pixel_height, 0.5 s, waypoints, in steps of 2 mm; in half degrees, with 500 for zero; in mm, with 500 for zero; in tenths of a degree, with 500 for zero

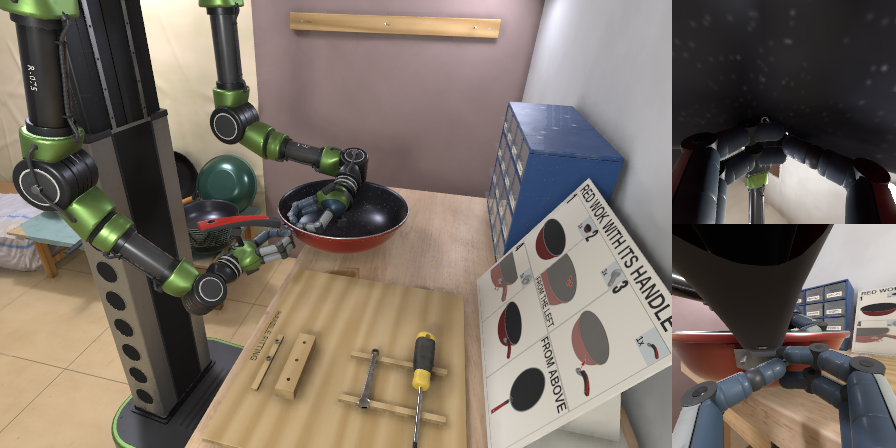R -93 499 839, 88 -29 39, 38 -8 -92, 0, tips 0 -7 130, 12 9 131, -12 2 128. L -90 485 841, -79 39 -47, 50 -1 -86, 0, tips 0 7 127, 12 -9 130, -12 -4 128. Base. Camera 1439, 1 49 87, 100 -2 0

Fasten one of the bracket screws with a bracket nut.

R291232470500500500500t500506497i500490494m500499499 L292227476425536448500t500495497i500508496m500500499 B500500500
